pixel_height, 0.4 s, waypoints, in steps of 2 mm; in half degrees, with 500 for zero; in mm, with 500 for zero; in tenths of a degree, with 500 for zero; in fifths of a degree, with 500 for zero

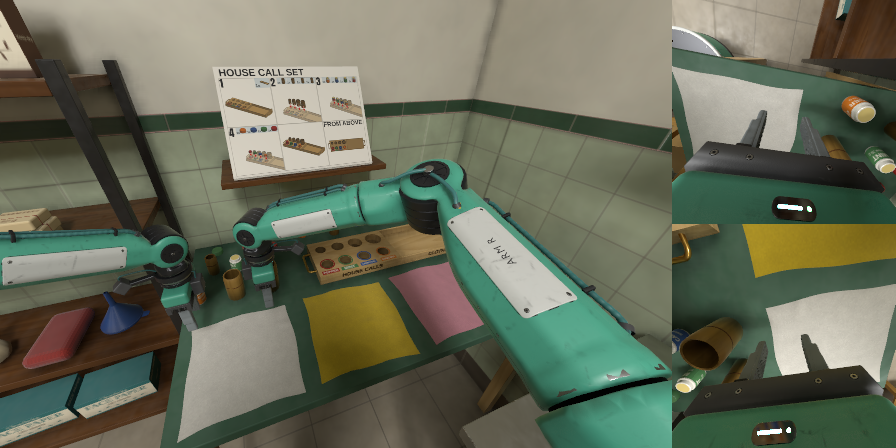R -178 516 472, 0 100 0, 33 0 -94, 50. L -342 518 406, 0 100 -1, -34 1 94, 50. Base. Head -15 32. Camera 1427, 0 53 85, 100 0 0

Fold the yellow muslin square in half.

R273312420 L202333420 B500500500
